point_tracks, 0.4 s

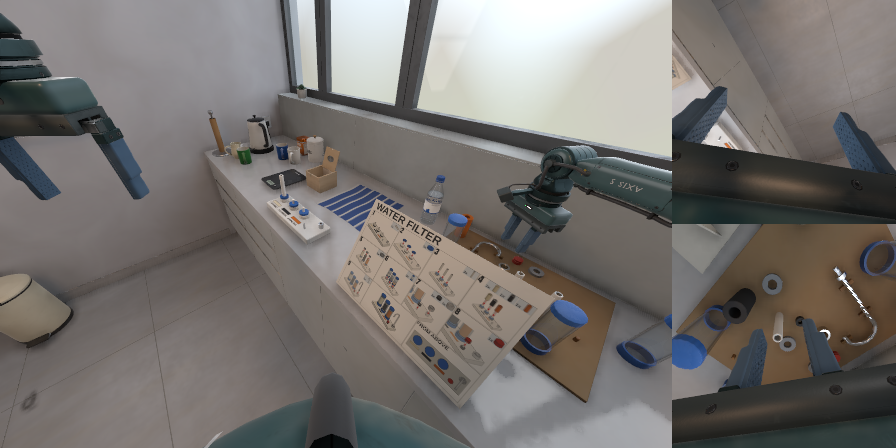R 452 44 568, -1 79 62, -15 -61 78, 38. L -321 -47 293, 0 79 62, -100 1 -1, 110. Base. Camera 606, 0 -79 -62
0: (540.5, 200.0, 0.494)
1: (522.4, 248.2, 0.545)
2: (504.7, 232.9, 0.590)
10: (7.2, 78.9, 0.219)
11: (39.5, 187.7, 0.293)
12: (140.0, 187.1, 0.294)
base: (0.000, 0.000, 0.000)

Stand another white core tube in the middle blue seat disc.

0: (539.2, 199.7, 0.495)
1: (521.5, 248.0, 0.546)
2: (503.8, 232.7, 0.591)
10: (7.8, 79.9, 0.221)
11: (40.1, 187.9, 0.294)
12: (139.9, 187.1, 0.296)
base: (-0.015, -0.010, -0.028)
